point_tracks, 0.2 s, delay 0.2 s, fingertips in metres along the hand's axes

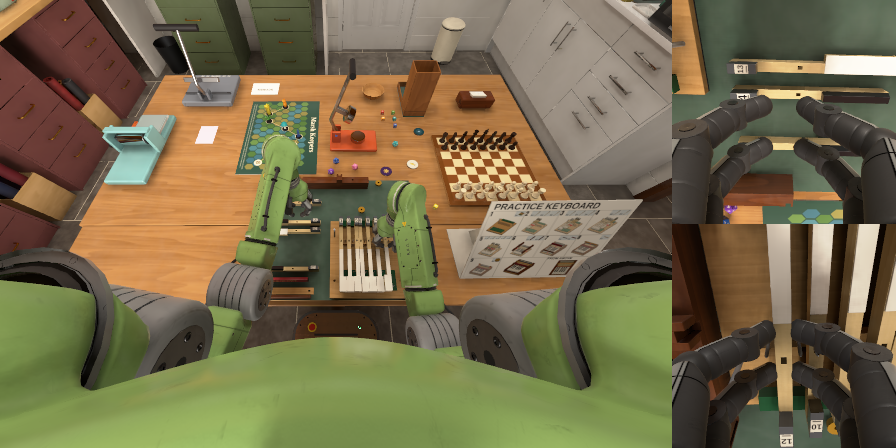R 169 55 763, -1 46 89, -100 -1 0, 7, tips 18 -12 146, 18 11 146, -18 11 146, -18 -12 146. L -128 -49 743, 0 45 89, -100 0 0, 17, tips 18 16 147, 18 -17 147, -18 -16 147, -18 16 146. Base. Head 0 63. Camera 1569, 0 -45 -89
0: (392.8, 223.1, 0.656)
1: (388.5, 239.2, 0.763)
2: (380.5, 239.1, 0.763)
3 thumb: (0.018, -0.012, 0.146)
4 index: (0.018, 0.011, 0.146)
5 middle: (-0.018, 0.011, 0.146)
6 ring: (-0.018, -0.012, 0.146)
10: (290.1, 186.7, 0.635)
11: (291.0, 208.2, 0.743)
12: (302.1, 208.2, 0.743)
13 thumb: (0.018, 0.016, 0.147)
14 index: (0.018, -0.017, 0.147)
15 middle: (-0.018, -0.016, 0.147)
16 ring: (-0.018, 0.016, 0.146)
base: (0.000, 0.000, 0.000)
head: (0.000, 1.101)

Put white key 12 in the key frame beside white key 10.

0: (392.9, 223.1, 0.655)
1: (389.4, 239.2, 0.762)
2: (379.7, 239.1, 0.762)
3 thumb: (0.018, -0.016, 0.146)
4 index: (0.018, 0.014, 0.147)
5 middle: (-0.018, 0.014, 0.146)
6 ring: (-0.018, -0.015, 0.147)
10: (290.1, 186.8, 0.635)
11: (291.0, 208.2, 0.743)
12: (302.1, 208.2, 0.743)
13 thumb: (0.018, 0.015, 0.147)
14 index: (0.018, -0.016, 0.146)
head: (0.000, 1.098)
